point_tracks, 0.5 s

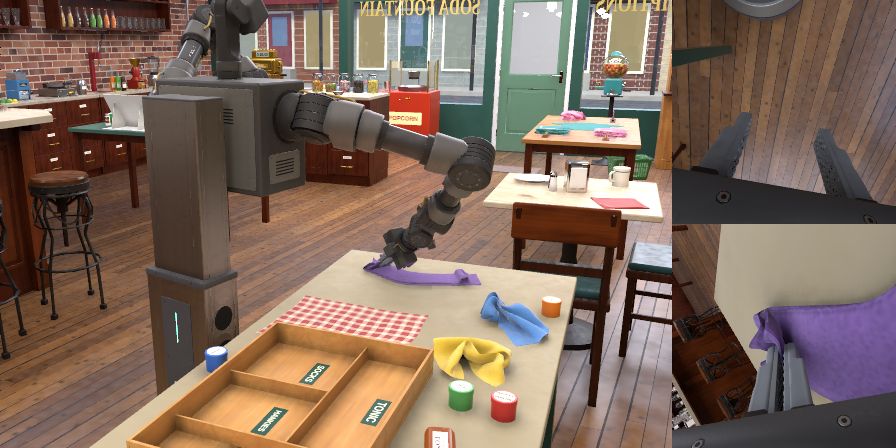R 141 112 1973, -44 45 78, 37 88 -30, 3. L -254 -176 2188, 0 96 26, -86 -14 50, 59. Base. Camera 657, 0 -96 -26
0: (403.5, 243.4, 1.880)
1: (380.9, 257.2, 1.976)
2: (384.0, 264.2, 1.969)
10: (256.7, 133.0, 2.156)
11: (248.3, 168.4, 2.208)
12: (267.4, 170.7, 2.168)
base: (0.000, 0.000, 0.000)

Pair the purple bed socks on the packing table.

0: (401.9, 240.2, 1.883)
1: (378.1, 251.0, 1.982)
2: (383.8, 264.4, 1.969)
